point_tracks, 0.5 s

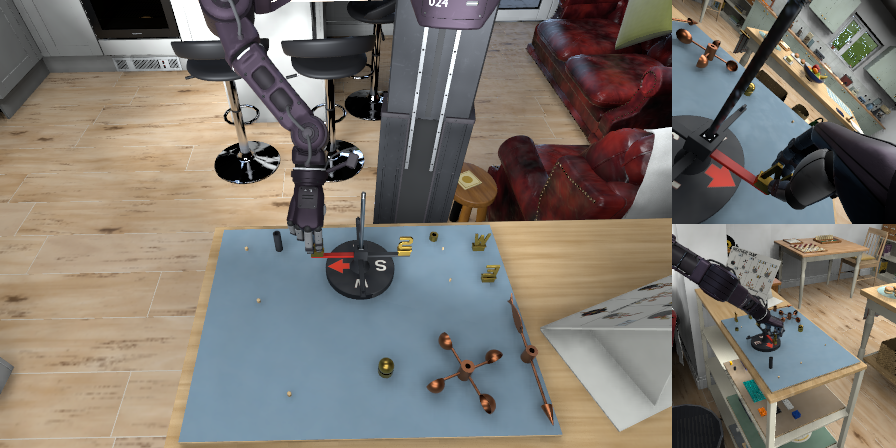R -38 36 798, 1 72 70, -7 69 -72, 8, tips 12 29 104, 19 50 106, 5 50 104, -8 36 47, -18 35 43. Base. Camera 721, -1 -67 -74
0: (312.0, 193.5, 0.715)
1: (315.6, 236.6, 0.809)
2: (314.0, 247.5, 0.788)
3: (0.012, 0.029, 0.104)
4: (0.019, 0.050, 0.106)
5: (0.005, 0.050, 0.104)
6: (-0.008, 0.036, 0.047)
7: (-0.018, 0.035, 0.043)
base: (0.000, 0.000, 0.000)

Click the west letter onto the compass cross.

0: (328.2, 161.0, 0.710)
1: (330.2, 205.9, 0.809)
2: (328.5, 220.7, 0.779)
3: (0.012, 0.023, 0.105)
4: (0.019, 0.057, 0.106)
5: (0.005, 0.057, 0.105)
6: (-0.008, 0.035, 0.053)
7: (-0.017, 0.033, 0.049)
